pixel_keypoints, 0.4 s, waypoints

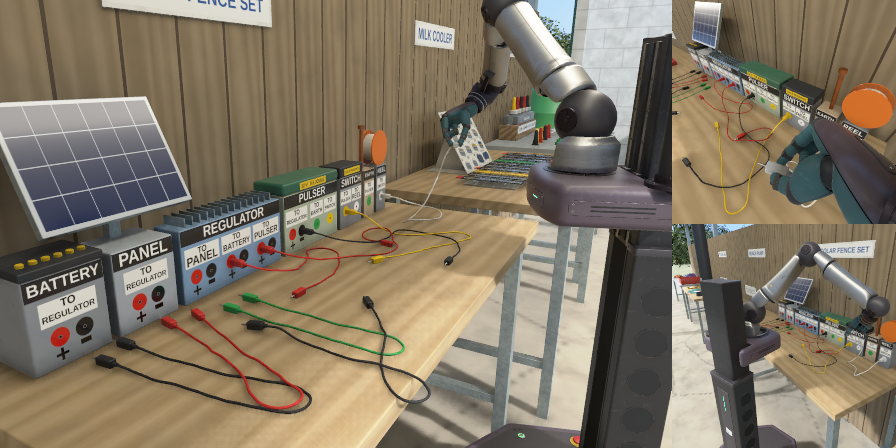R 336 -231 1477, -7 94 -33, -99 -3 13, 3, tips 16 33 124, 16 58 126, 7 45 63, -10 43 56, -22 42 51. Base. Camera 425, 0 -96 -27

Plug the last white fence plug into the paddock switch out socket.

R608322489598377495594377499t501509497i502491497m500500500r500499500l501500500 B500500500
